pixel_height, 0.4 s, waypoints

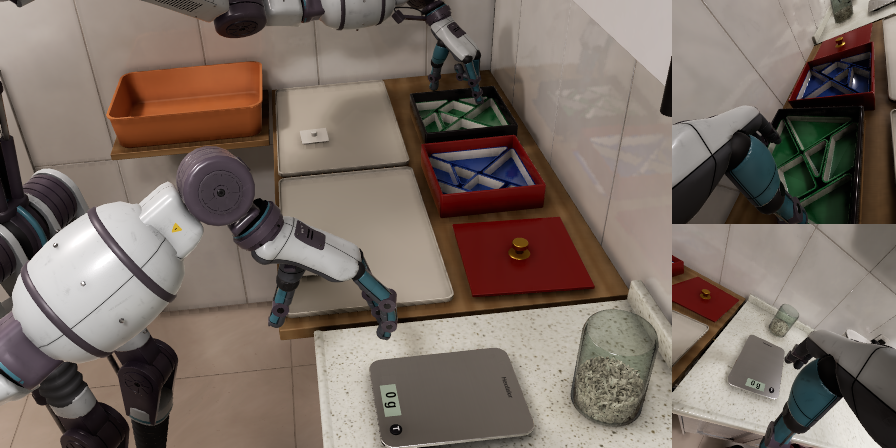R -49 661 717, 0 100 0, 99 0 -10, 119, tips 21 -14 152, 30 130 154, 6 130 154. L 244 777 1624, 0 100 1, -75 0 66, 75, tips 22 7 153, 22 -123 155, 8 -54 93. Base. Camera 864, -4 58 81, 100 6 0

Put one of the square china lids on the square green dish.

R328316204t500500500i500500500m500500500 L424093088500501500474t500481500i499517499m501500500 B500500500
